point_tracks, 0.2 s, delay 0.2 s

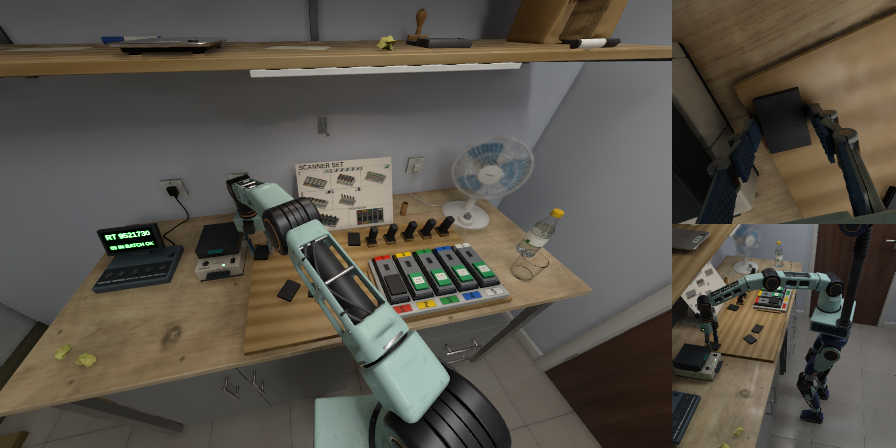R -290 98 871, 0 75 67, 100 -3 4, 59. Base. Camera 703, 0 -75 -67
0: (252.9, 225.4, 0.791)
1: (250.1, 248.6, 0.870)
2: (270.8, 247.8, 0.873)
base: (0.000, 0.000, 0.000)

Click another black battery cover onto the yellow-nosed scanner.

0: (252.9, 225.3, 0.792)
1: (252.9, 248.4, 0.871)
2: (268.0, 247.8, 0.873)
